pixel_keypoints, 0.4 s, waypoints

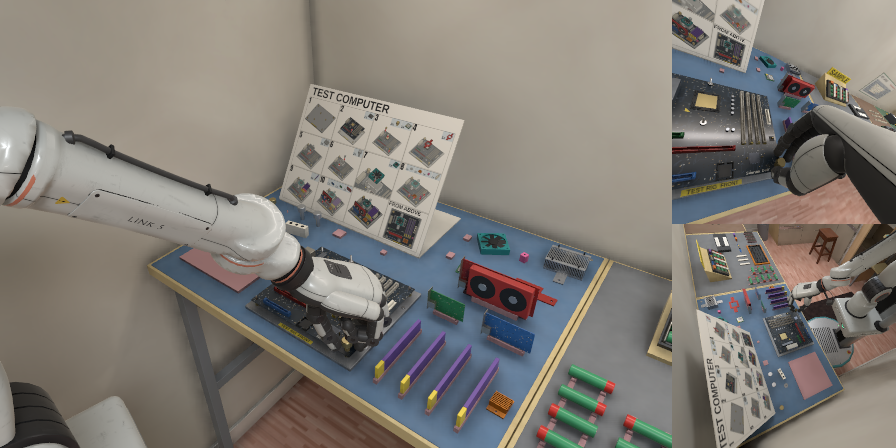R 17 189 826, 4 83 56, 96 -19 21, 17, tips 21 47 177, 34 85 178, 9 86 178, -14 57 93, -31 55 85. Base. Camera 667, -4 -83 -56

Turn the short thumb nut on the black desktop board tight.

R507586499501672500517666498t500505500i500495500m500494499r500500501l500500500 B501500500
